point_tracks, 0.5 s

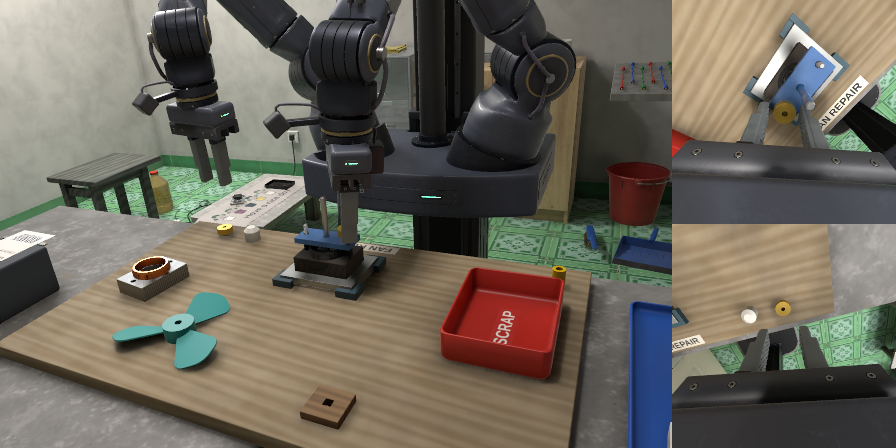R -199 -79 887, 12 89 45, -80 -19 57, 35. L 15 3 719, 2 91 42, -8 -42 90, 36. Base. Camera 386, -9 -91 -40
0: (197.4, 102.8, 0.833)
1: (225.7, 177.1, 0.871)
2: (203.2, 172.5, 0.903)
10: (345.9, 137.7, 0.668)
11: (344.4, 216.7, 0.744)
12: (348.7, 234.5, 0.693)
base: (0.000, 0.000, 0.000)

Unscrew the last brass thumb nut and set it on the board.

0: (197.2, 102.9, 0.833)
1: (225.5, 177.2, 0.872)
2: (203.0, 172.6, 0.903)
10: (344.9, 131.4, 0.665)
11: (354.5, 211.9, 0.739)
12: (336.5, 228.0, 0.694)
